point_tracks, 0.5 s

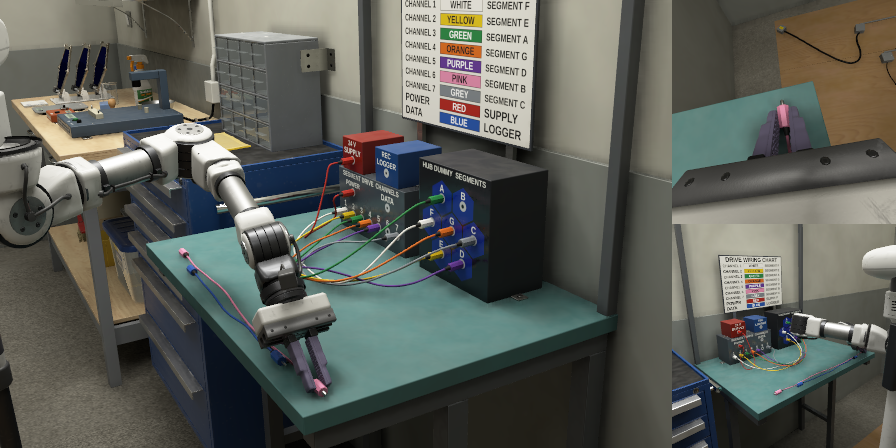R -28 225 1063, 36 85 -37, -88 18 -43, 14. Base. Camera 563, -4 -95 -32
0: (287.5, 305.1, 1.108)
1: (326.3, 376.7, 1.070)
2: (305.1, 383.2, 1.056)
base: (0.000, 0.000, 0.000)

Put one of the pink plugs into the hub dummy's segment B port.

0: (294.1, 280.3, 1.104)
1: (334.4, 350.3, 1.070)
2: (322.9, 354.5, 1.059)
